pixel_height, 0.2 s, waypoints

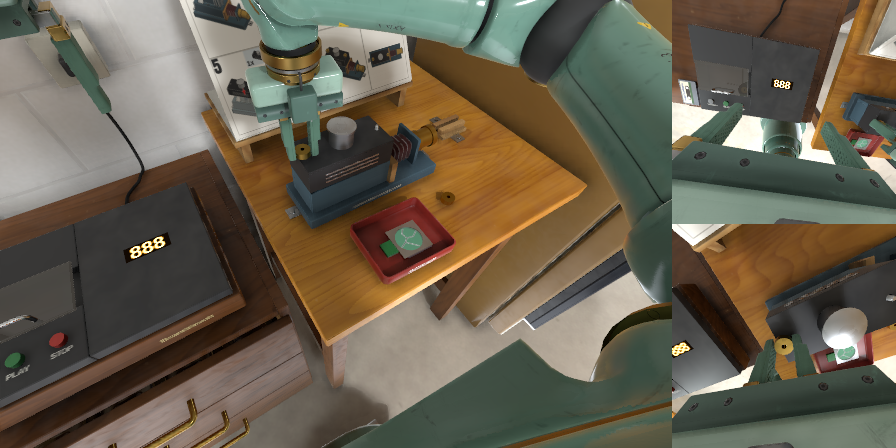R -51 317 368, 0 100 0, 95 0 32, 24. L -301 190 272, 0 100 0, 89 0 45, 110. Base. Camera 455, 0 81 58, 100 0 0

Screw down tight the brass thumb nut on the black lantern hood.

R301147138500557500476 L033113265 B500500500
